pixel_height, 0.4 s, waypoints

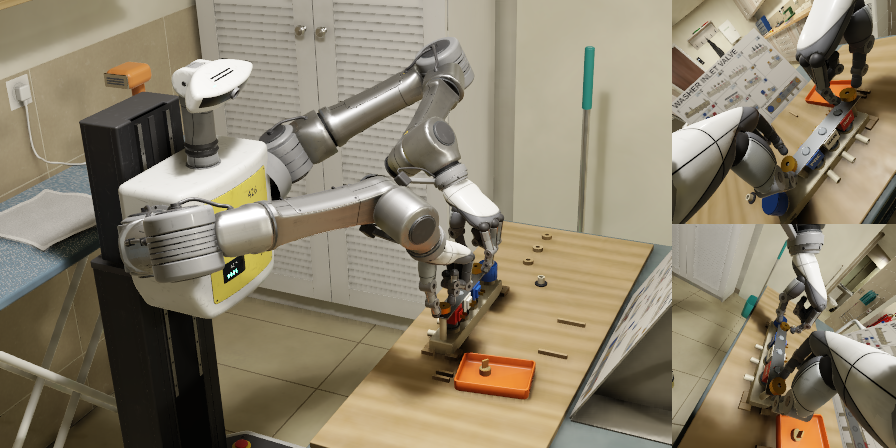R 135 845 1490, 1 100 1, 66 -1 75, 17, tips 15 28 134, 16 73 136, 7 48 69, -11 46 61. L 206 843 1628, 3 100 -1, -69 3 72, 16, tips 15 -27 134, 17 -72 135, 7 -47 71, -11 -46 63. Base. Camera 954, -2 42 91, 100 6 0

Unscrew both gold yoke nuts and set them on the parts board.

R442301111501578498501t500500500i500501500m499499507r500498508 L475261111499578501499t500499500i500499500m499500506r500503508 B500500500
